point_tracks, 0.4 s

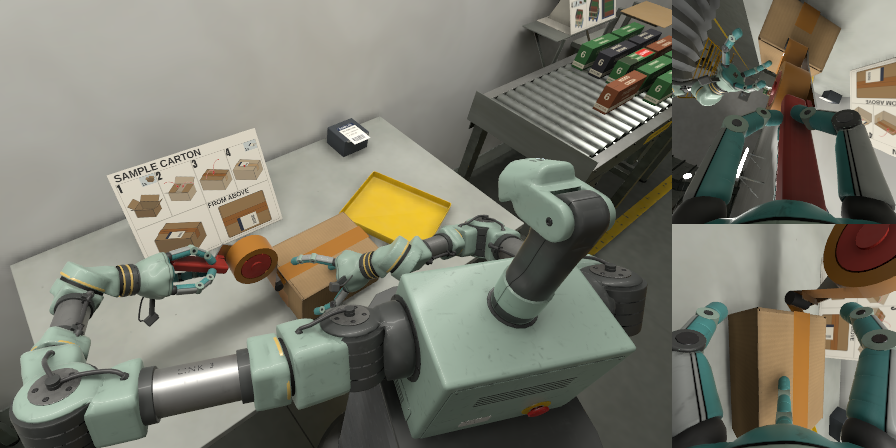R -47 134 1017, -77 26 59, -10 -95 30, 134, tips 0 -75 147, 65 38 147, -65 38 147. L -272 99 894, 72 -4 70, -66 28 70, 14, tips 0 17 143, 6 -7 144, -17 -9 146. Base. Camera 1015, 6 -67 -74
0: (355.0, 268.3, 0.947)
1: (318.3, 310.3, 0.994)
2: (313.1, 247.3, 1.040)
3: (0.000, -0.075, 0.147)
4: (0.065, 0.038, 0.147)
5: (-0.065, 0.038, 0.147)
10: (149.9, 276.4, 0.811)
11: (204.0, 271.0, 0.906)
12: (211.2, 267.7, 0.883)
13: (0.000, 0.017, 0.143)
14: (0.006, -0.007, 0.144)
15: (-0.017, -0.009, 0.146)
base: (0.000, 0.000, 0.000)

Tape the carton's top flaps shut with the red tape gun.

0: (355.1, 269.7, 0.955)
1: (318.4, 314.1, 0.995)
2: (313.3, 249.0, 1.051)
3: (0.000, -0.076, 0.147)
5: (-0.083, 0.024, 0.143)
10: (148.7, 280.5, 0.817)
11: (204.7, 272.4, 0.906)
12: (208.6, 270.8, 0.891)
13: (-0.002, 0.000, 0.135)
14: (0.004, -0.004, 0.142)
15: (0.009, 0.016, 0.122)
